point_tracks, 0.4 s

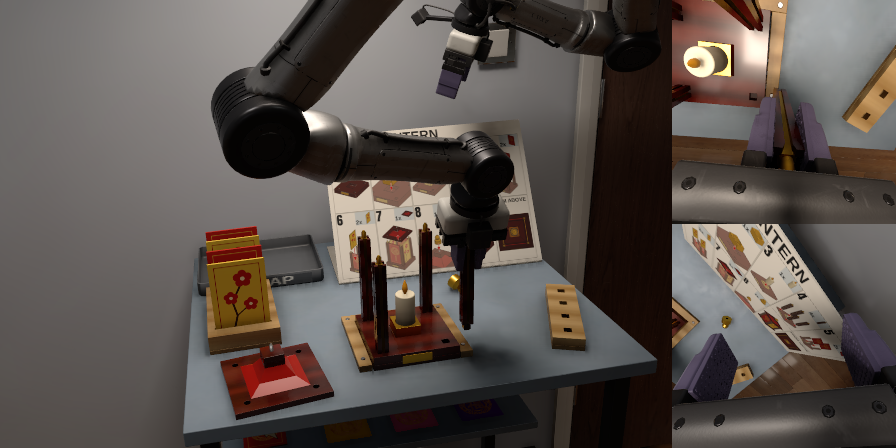R 226 -276 1286, -19 80 57, 34 -49 80, 94. L 202 51 1034, 2 77 64, 99 -10 9, 18. Base. Camera 593, -6 -93 -36
0: (471.1, 19.6, 1.217)
1: (445.7, 89.8, 1.240)
2: (457.7, 71.1, 1.331)
10: (474.1, 194.1, 0.958)
11: (477.2, 254.4, 1.036)
12: (453.5, 256.9, 1.033)
base: (0.000, 0.000, 0.000)

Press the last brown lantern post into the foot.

0: (471.0, 19.6, 1.217)
1: (445.6, 89.8, 1.240)
2: (457.7, 71.1, 1.331)
10: (454.5, 202.2, 0.938)
11: (451.7, 263.7, 1.016)
12: (439.1, 265.4, 1.013)
